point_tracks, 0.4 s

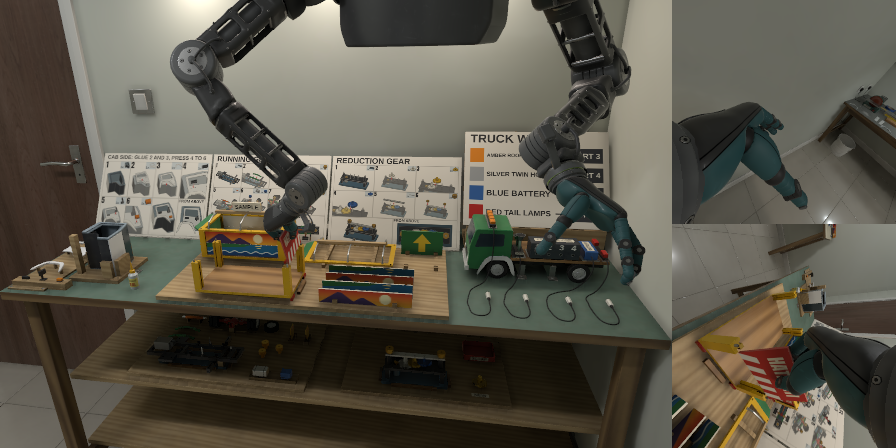R -120 31 1252, 24 43 87, -97 11 21, 0, tips 15 40 124, 24 54 126, 6 54 125, -10 43 56. L 364 52 716, -43 85 -30, -85 -27 44, 96, tips 15 12 123, 21 -106 124, 4 -106 125, -13 -107 122. Base. Camera 642, -3 -93 -36
0: (271.8, 214.0, 1.148)
1: (291.8, 234.7, 1.250)
2: (284.4, 235.5, 1.254)
3: (0.015, 0.040, 0.124)
4: (0.024, 0.054, 0.126)
5: (0.006, 0.054, 0.125)
6: (-0.010, 0.043, 0.056)
10: (604.7, 190.3, 0.753)
11: (542.1, 246.8, 0.742)
12: (627.7, 270.8, 0.690)
13: (0.015, 0.012, 0.123)
14: (0.021, -0.106, 0.124)
15: (0.004, -0.106, 0.125)
16: (-0.013, -0.107, 0.122)
base: (0.000, 0.000, 0.000)

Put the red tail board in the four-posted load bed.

0: (270.8, 216.0, 1.150)
1: (291.7, 236.4, 1.252)
2: (284.1, 237.2, 1.257)
3: (0.018, 0.060, 0.117)
4: (0.021, 0.043, 0.121)
5: (0.005, 0.045, 0.120)
10: (604.8, 190.2, 0.753)
11: (542.2, 246.8, 0.742)
12: (627.8, 270.8, 0.690)
